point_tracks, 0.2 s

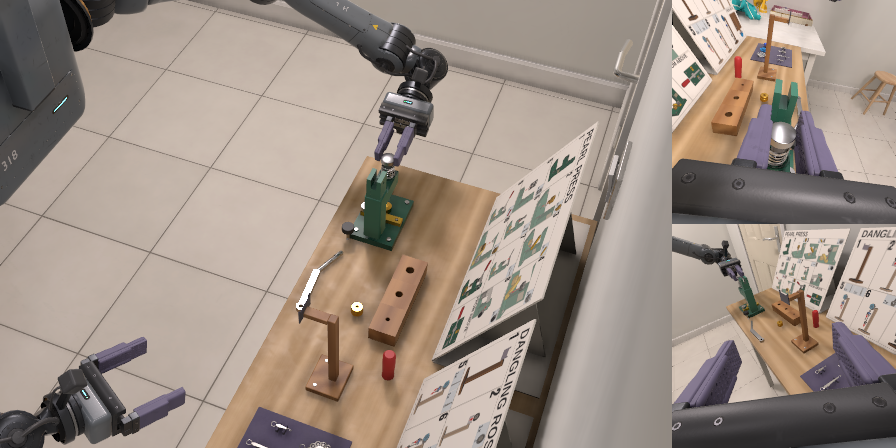R -251 208 1225, 77 -32 55, 62 59 -52, 94. L 98 -129 1638, -38 83 -41, -92 -29 25, 27. Base. Camera 2114, 0 -66 -75
0: (75.6, 409.0, 1.158)
1: (135.3, 344.7, 1.254)
2: (177.1, 400.1, 1.195)
10: (409.5, 104.0, 1.687)
11: (376.0, 150.4, 1.643)
12: (399.3, 157.2, 1.632)
base: (0.000, 0.000, 0.000)

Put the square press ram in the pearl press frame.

0: (75.6, 409.1, 1.158)
1: (135.4, 344.7, 1.254)
2: (177.1, 400.1, 1.195)
10: (409.1, 107.9, 1.694)
11: (382.3, 156.2, 1.648)
12: (392.4, 159.1, 1.643)
